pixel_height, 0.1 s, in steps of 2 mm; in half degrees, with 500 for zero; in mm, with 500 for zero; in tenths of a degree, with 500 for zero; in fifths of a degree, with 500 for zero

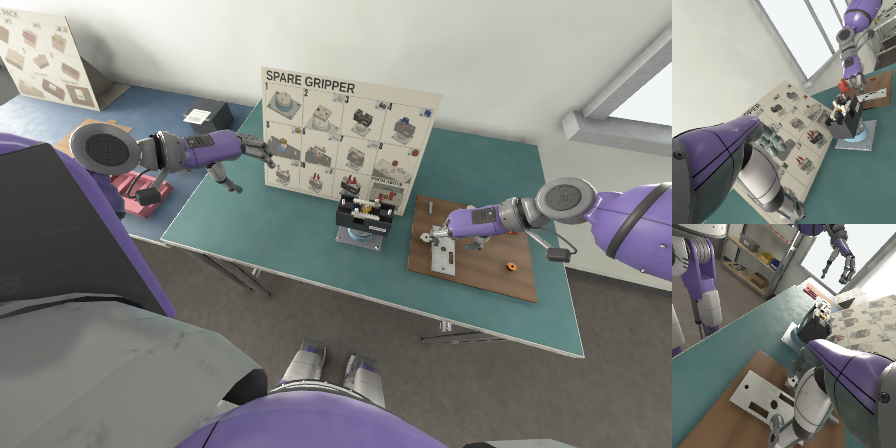R 276 500 219, 3 100 0, -97 3 24, 37, tips 15 11 112, 15 82 113, 6 44 74, -10 40 66. L -179 375 328, 29 94 19, -78 35 -53, 74, tips 15 -2 125, 21 -91 126, 4 -92 125, -13 -92 122. Base. Head 15 61. Camera 1402, 0 87 48, 100 0 0

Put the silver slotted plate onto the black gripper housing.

R448247447499499499501t500500500i500500500m500500500r500500500 L252174513500500500499t501500500i500499500m500500500r500500500 B500500500
